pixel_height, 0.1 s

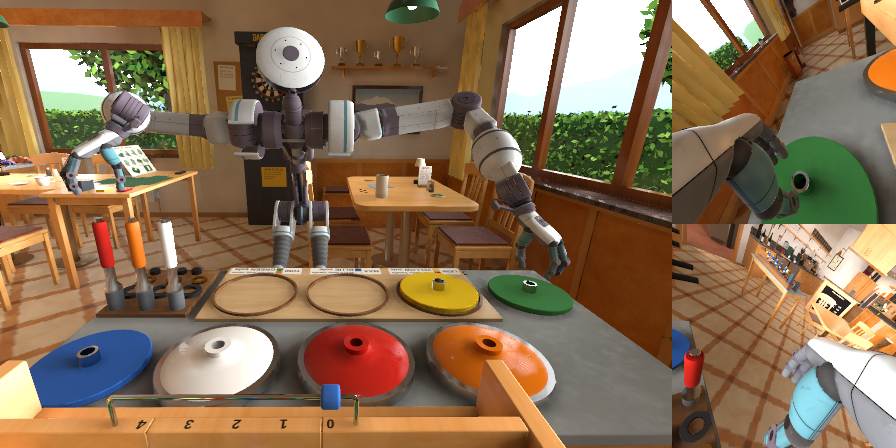R -708 179 948, 0 100 0, -81 0 -59, 84, tips 21 6 153, 30 110 154, 6 110 154. L 613 410 897, 0 100 1, -58 0 81, 56, tips 22 -20 153, 30 -96 155, 5 -96 154. Base. Camera 505, 0 29 96, 100 -1 0

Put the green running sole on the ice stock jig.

R098186325500500500499t500500501i500500500m500500500 L534268092500500500501t500500500i500500500m500500500 B500500500
